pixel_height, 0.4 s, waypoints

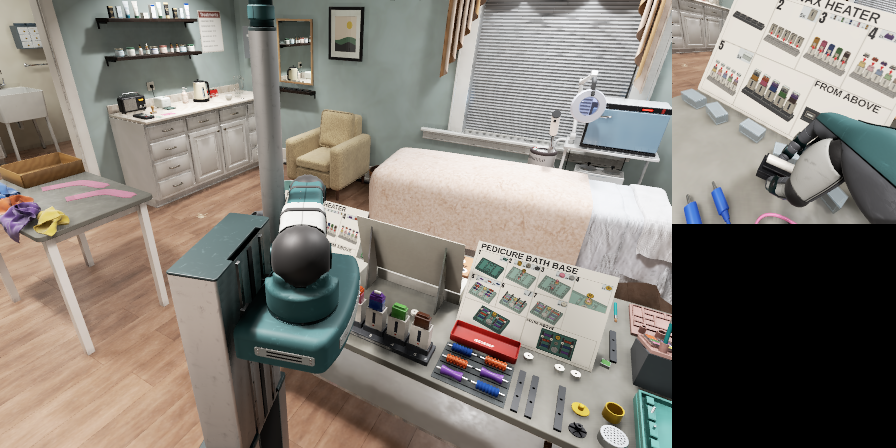R -111 904 1283, -36 91 18, 45 0 89, 8, tips 15 31 124, 16 64 125, 6 43 64. Base. Camera 958, 1 46 89, 100 -1 0

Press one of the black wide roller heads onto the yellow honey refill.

R306259143499503500492t503523491i503477491m500501499 B500500500
